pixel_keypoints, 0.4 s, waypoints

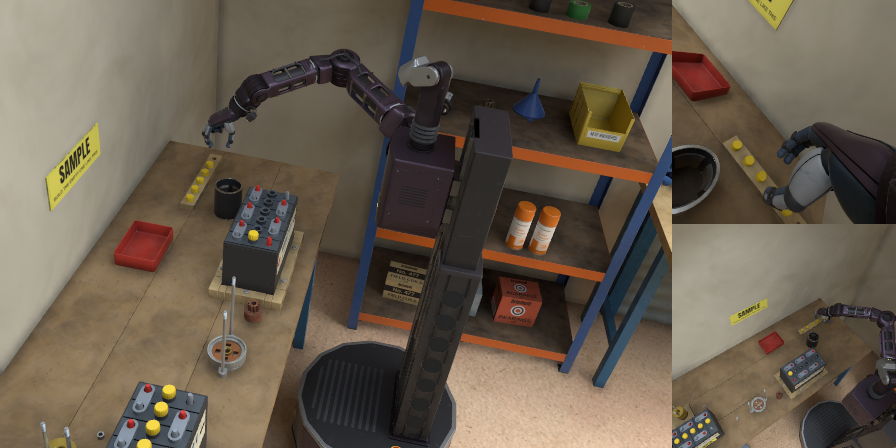R -335 -231 2004, -12 80 59, -99 -7 -11, 37, tips 12 15 104, 19 64 105, 6 64 106, -8 33 55, -18 32 50. Base. Camera 2011, 13 -79 -59

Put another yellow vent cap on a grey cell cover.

R375327567385382564364377567t500500500i500500500m500500500r500500500l500500499 B500500500
